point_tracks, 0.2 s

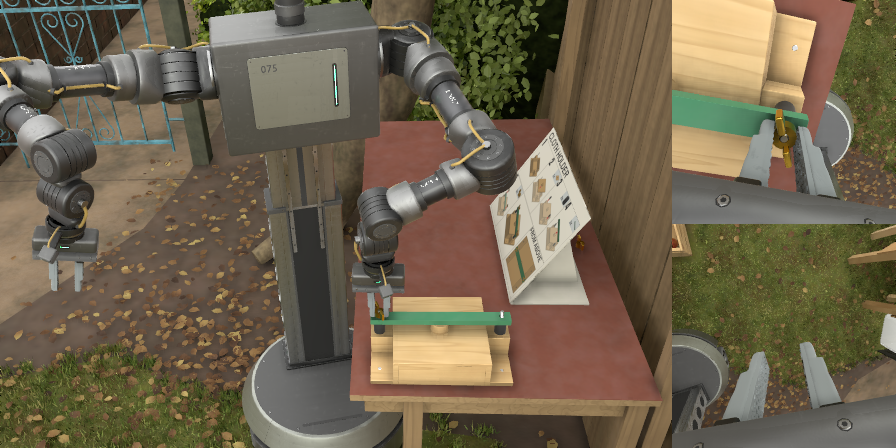R -523 115 1297, -21 82 54, -96 -6 -28, 31. L 97 192 1489, 6 80 60, -99 -1 11, 19. Base. Camera 1968, -5 -80 -59
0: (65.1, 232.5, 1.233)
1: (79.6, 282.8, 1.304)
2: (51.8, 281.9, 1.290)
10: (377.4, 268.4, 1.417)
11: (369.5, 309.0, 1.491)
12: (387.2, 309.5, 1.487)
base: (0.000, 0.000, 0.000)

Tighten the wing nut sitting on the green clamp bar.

0: (65.1, 232.5, 1.233)
1: (79.6, 282.8, 1.305)
2: (51.7, 281.9, 1.290)
10: (377.3, 268.5, 1.417)
11: (373.8, 308.8, 1.491)
12: (382.8, 309.9, 1.486)
